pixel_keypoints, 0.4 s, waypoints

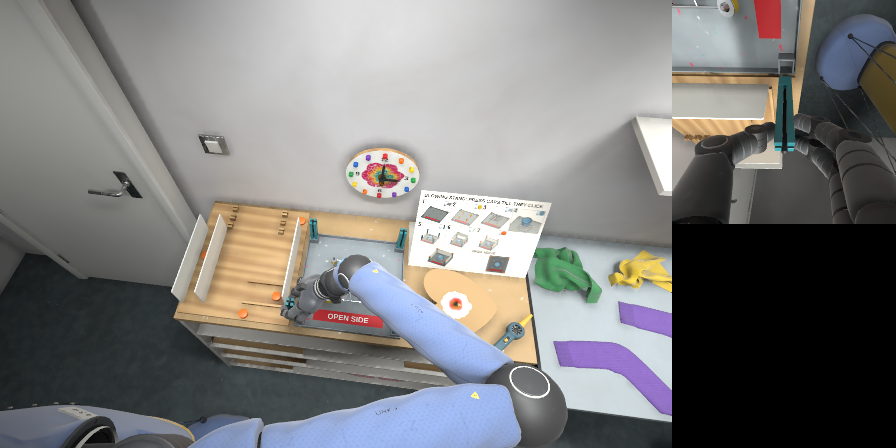R -137 242 1197, -55 37 75, -17 83 -53, 17, tips 0 -20 176, 15 20 178, -15 21 178. Base. Camera 1312, 0 -53 -85

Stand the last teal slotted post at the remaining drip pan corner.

R480604499461613495459623502t500523489i500482493m500482493 B500500500
